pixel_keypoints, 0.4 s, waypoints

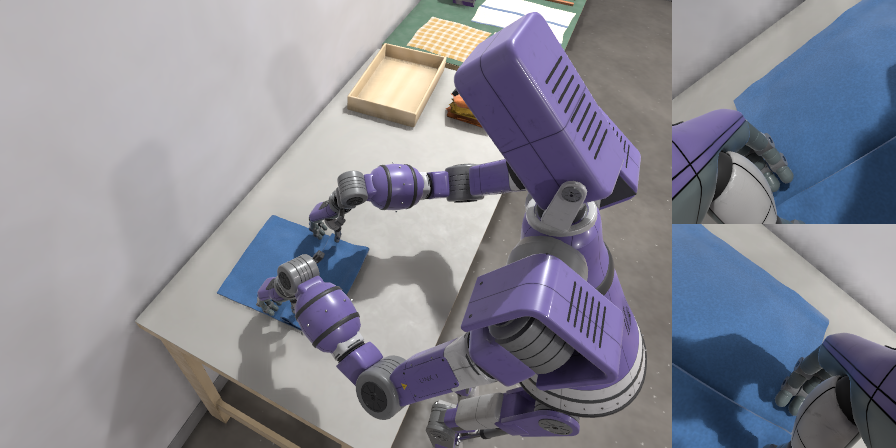R -22 35 1327, 19 68 71, -88 -20 43, 36, tips 15 21 124, 21 72 125, 4 73 125, -12 72 121. L -128 208 1189, 19 68 70, 88 20 -43, 36, tips 15 -21 124, 21 -72 125, 4 -72 125, -13 -72 121. Base. Camera 1091, 0 -63 -78

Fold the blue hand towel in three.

R476452474491502480474494478t500500500i500501500m500500500r500500500 L427558471449608477427596477t500500500i500500500m500500500r500501501 B500500500
